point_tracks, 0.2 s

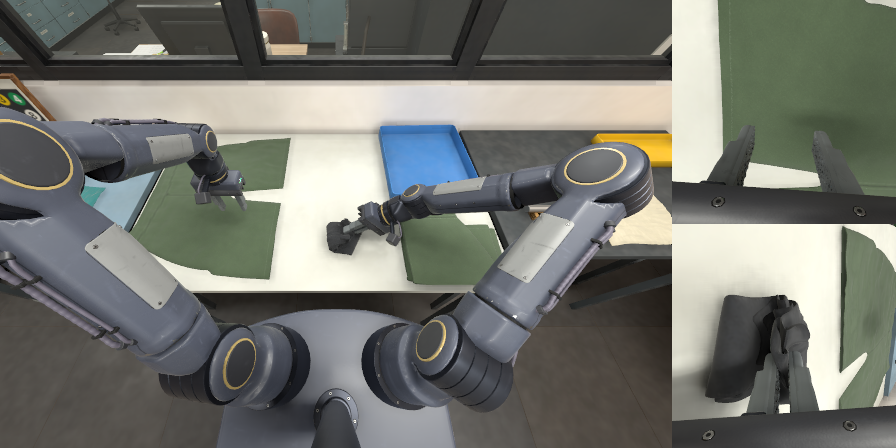R 40 20 733, -76 34 55, -65 -40 -64, 7. L -292 -51 681, 0 53 85, -100 -1 0, 50. Base. Head 0 58. Camera 1474, 0 -53 -85
0: (382.2, 215.2, 0.667)
1: (350.7, 231.2, 0.742)
2: (345.2, 227.7, 0.724)
10: (214.0, 175.4, 0.579)
11: (219.6, 204.9, 0.681)
12: (244.3, 205.0, 0.681)
base: (0.000, 0.000, 0.000)
head: (-0.001, 1.011)

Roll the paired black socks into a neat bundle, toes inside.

0: (382.8, 215.8, 0.669)
1: (351.0, 231.4, 0.743)
2: (346.0, 228.2, 0.727)
10: (214.0, 175.4, 0.579)
11: (219.6, 204.9, 0.681)
12: (244.3, 205.1, 0.681)
head: (-0.002, 1.011)
